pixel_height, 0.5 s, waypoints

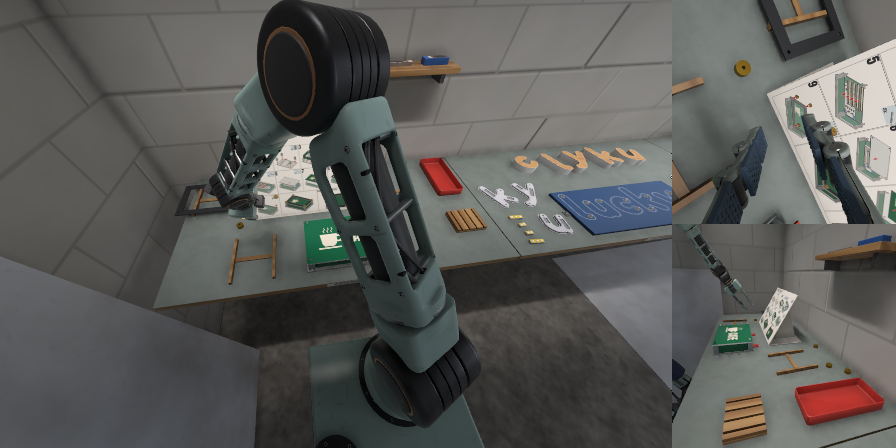R -276 544 520, -19 80 57, 3 -58 82, 42. Base. Head -8 50. Camera 690, 0 77 64, 100 0 0

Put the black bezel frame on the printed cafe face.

R253207146 B563569500
